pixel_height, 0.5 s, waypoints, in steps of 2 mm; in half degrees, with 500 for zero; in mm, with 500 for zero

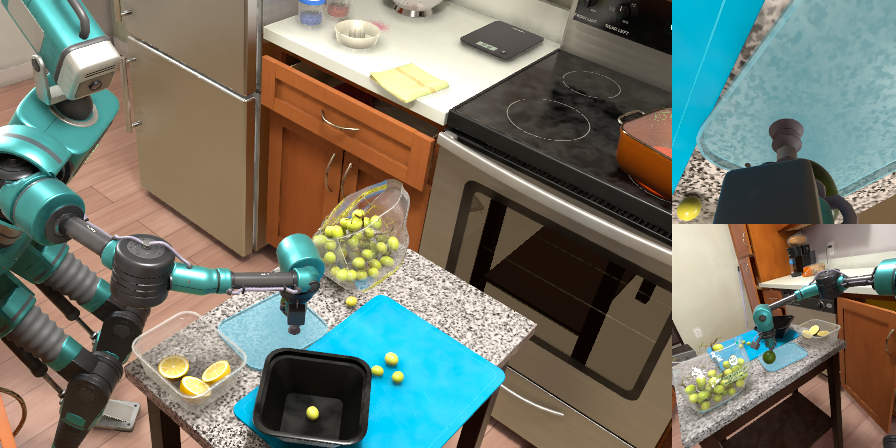R 8 1054 1016, 0 100 0, -100 0 -6, 0. Camera 1817, 5 61 79, 100 -8 0

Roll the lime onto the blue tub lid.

R293329381
